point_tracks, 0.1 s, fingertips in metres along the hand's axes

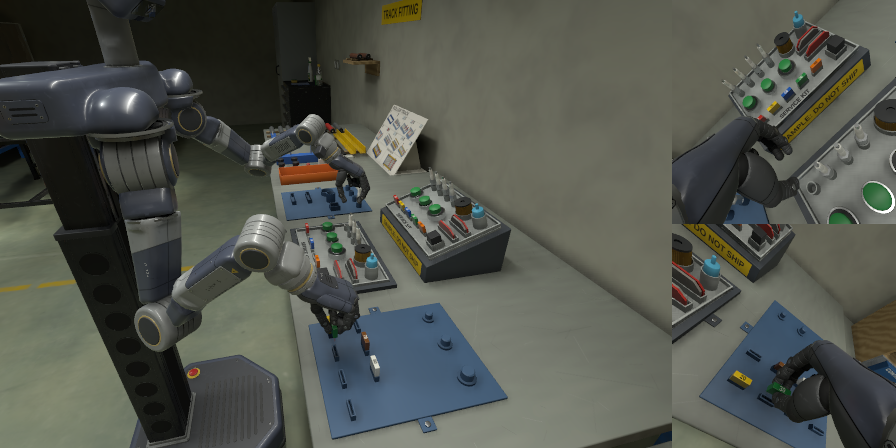R -4 192 652, 1 88 47, 98 -11 18, 4, tips 15 37 124, 23 55 126, 7 56 125, -10 40 60, -21 40 55. L 49 -78 1053, 3 89 45, -100 3 0, 30, tips 15 -24 124, 24 -69 126, 7 -69 125, -10 -41 65, -21 -39 59. Base. Camera 544, -1 -88 -47
0: (332.1, 272.8, 0.595)
1: (326.9, 325.5, 0.649)
2: (339.3, 323.4, 0.654)
3 thumb: (0.015, 0.037, 0.124)
4 index: (0.023, 0.055, 0.126)
5 middle: (0.007, 0.056, 0.125)
6 ring: (-0.010, 0.040, 0.060)
7 little: (-0.021, 0.040, 0.055)
10: (350.5, 159.1, 0.999)
11: (342.8, 197.7, 1.053)
12: (359.2, 197.2, 1.053)
13 thumb: (0.015, -0.024, 0.124)
14 index: (0.024, -0.069, 0.126)
15 middle: (0.007, -0.069, 0.125)
16 ring: (-0.010, -0.041, 0.065)
17 little: (-0.021, -0.039, 0.059)
base: (0.000, 0.000, 0.000)

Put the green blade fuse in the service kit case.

0: (328.2, 250.8, 0.626)
1: (324.5, 302.7, 0.681)
2: (334.4, 301.2, 0.685)
3 thumb: (0.017, 0.052, 0.119)
4 index: (0.022, 0.046, 0.122)
5 middle: (0.006, 0.049, 0.122)
6 ring: (-0.010, 0.040, 0.058)
7 little: (-0.021, 0.039, 0.053)
10: (352.6, 154.0, 1.029)
11: (344.7, 191.9, 1.083)
12: (360.6, 191.4, 1.083)
14 index: (0.024, -0.070, 0.126)
16 ring: (-0.010, -0.040, 0.066)
